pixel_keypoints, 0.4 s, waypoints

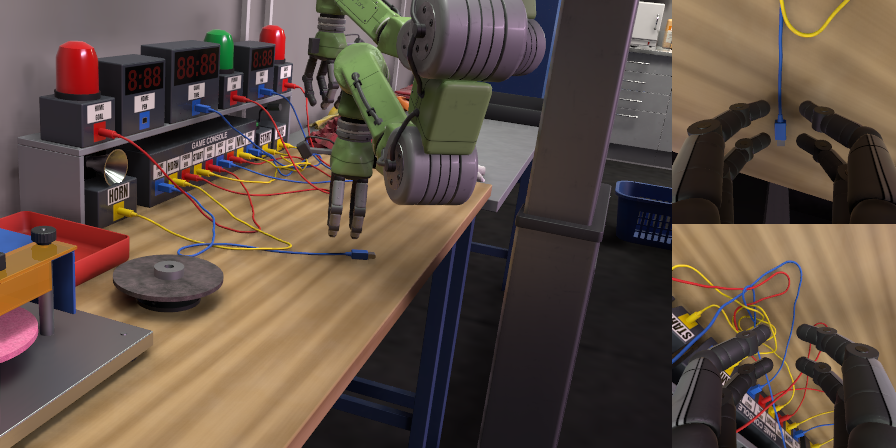R -23 -269 1659, -9 95 32, 62 30 -73, 24, tips 19 -20 147, 18 20 147, -18 19 146, -18 -20 146. L 13 2 1262, -11 94 32, -3 -33 94, 27, tips 19 22 147, 18 -21 147, -18 -21 146, -18 21 147. Base. Camera 461, 9 -94 -32

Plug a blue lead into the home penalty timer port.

R493232500482313502496319499t500500500i500500500m500501500r500500500 L516411503507507504509522501t500500500i500499500m500500500r500500500 B500500500
